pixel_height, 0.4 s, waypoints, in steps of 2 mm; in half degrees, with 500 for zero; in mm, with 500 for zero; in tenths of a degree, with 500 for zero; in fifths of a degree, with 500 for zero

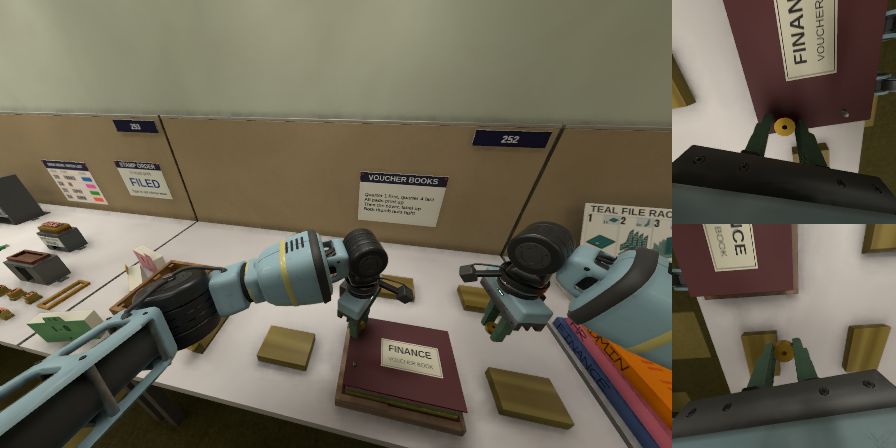R 325 424 286, 0 100 0, 3 0 100, 25. L 53 465 323, 1 100 -1, -56 0 -83, 34. Base. Head 12 31. Camera 1335, 0 52 86, 100 0 0

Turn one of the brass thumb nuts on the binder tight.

R492327456500500500476 L358324435500433500466 B500500500 E501499
